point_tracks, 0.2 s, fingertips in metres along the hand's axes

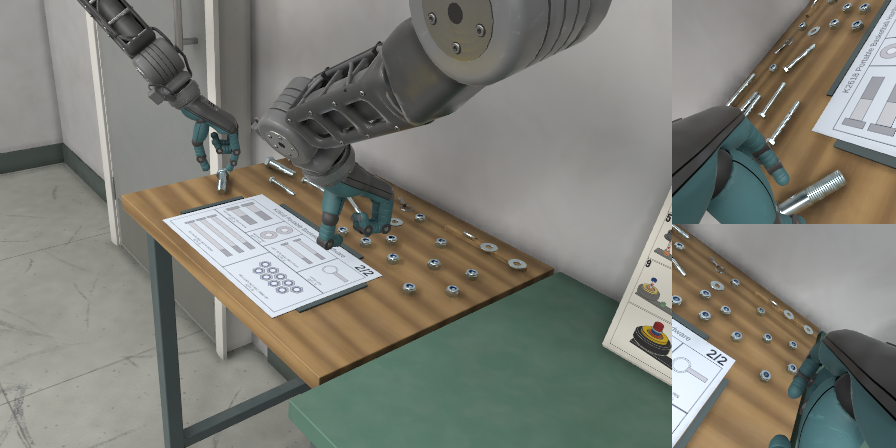R 22 26 907, -6 89 46, 79 -24 57, 22, tips 16 21 106, 17 73 108, 6 43 74, -10 40 66. L -234 -118 1337, -6 88 47, -99 0 -12, 18, tips 15 -24 125, 15 -69 125, 6 -43 74, -10 -40 66. Base. Camera 568, 5 -89 -46
0: (358.0, 159.8, 0.852)
1: (339.2, 246.7, 0.895)
2: (363.5, 238.6, 0.919)
3 thumb: (0.016, 0.021, 0.106)
4 index: (0.017, 0.073, 0.108)
5 middle: (0.006, 0.043, 0.074)
6 ring: (-0.010, 0.040, 0.066)
10: (215.6, 105.4, 1.281)
11: (207.5, 163.6, 1.334)
12: (226.8, 163.8, 1.339)
13 thumb: (0.015, -0.024, 0.125)
14 index: (0.015, -0.069, 0.125)
15 middle: (0.006, -0.043, 0.074)
16 ring: (-0.010, -0.040, 0.066)
base: (0.000, 0.000, 0.000)

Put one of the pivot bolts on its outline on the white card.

0: (358.0, 159.8, 0.853)
1: (339.0, 246.7, 0.895)
2: (363.6, 238.5, 0.919)
4 index: (0.016, 0.073, 0.108)
5 middle: (0.006, 0.043, 0.075)
10: (217.9, 107.5, 1.282)
11: (209.7, 165.5, 1.336)
12: (229.1, 165.7, 1.340)
14 index: (0.015, -0.070, 0.126)
